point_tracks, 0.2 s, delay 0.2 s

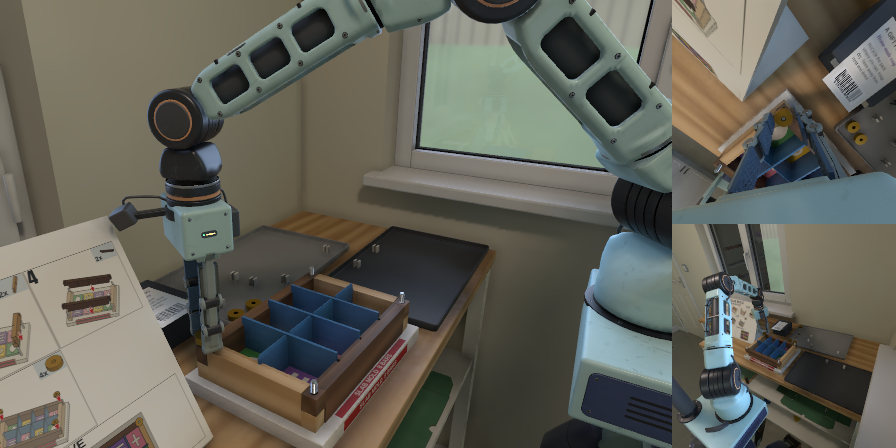R -176 140 634, -2 94 35, -55 -30 78, 38. Base. Camera 1237, 2 -94 -35
0: (197.4, 244.7, 0.592)
1: (211.6, 337.1, 0.611)
2: (197.5, 316.8, 0.656)
base: (0.000, 0.000, 0.000)

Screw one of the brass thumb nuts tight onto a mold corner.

0: (197.4, 244.8, 0.592)
1: (225.4, 327.8, 0.632)
2: (183.3, 325.6, 0.635)
